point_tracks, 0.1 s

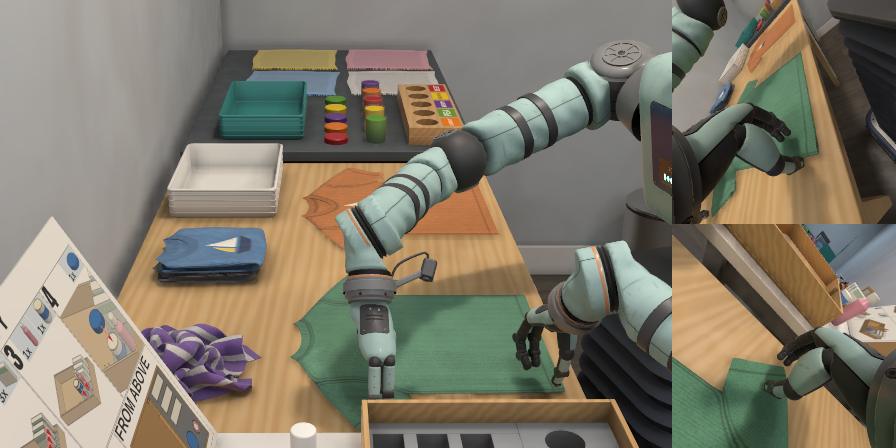R 54 210 1101, 1 92 40, -1 40 -92, 33, tips 13 17 104, 18 62 105, 4 63 105. L 268 186 1158, 0 92 40, 46 35 -81, 34, tips 13 -16 104, 18 -62 105, 4 -63 105. Base. Camera 662, 0 -92 -40
0: (380.7, 308.5, 1.053)
1: (378.6, 382.8, 1.125)
2: (380.3, 407.8, 1.076)
3: (0.013, 0.017, 0.104)
4: (0.018, 0.062, 0.105)
5: (0.004, 0.063, 0.105)
10: (552.8, 284.4, 1.110)
11: (557.7, 378.0, 1.136)
12: (530.4, 357.7, 1.179)
13: (0.013, -0.016, 0.104)
14: (0.018, -0.062, 0.105)
15: (0.004, -0.063, 0.105)
base: (0.000, 0.000, 0.000)

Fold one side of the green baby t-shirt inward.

0: (381.5, 317.0, 1.048)
1: (378.4, 390.9, 1.121)
2: (380.4, 416.5, 1.072)
3: (0.013, 0.016, 0.104)
5: (0.004, 0.062, 0.104)
10: (553.3, 289.3, 1.112)
11: (557.5, 382.9, 1.137)
12: (531.7, 361.9, 1.182)
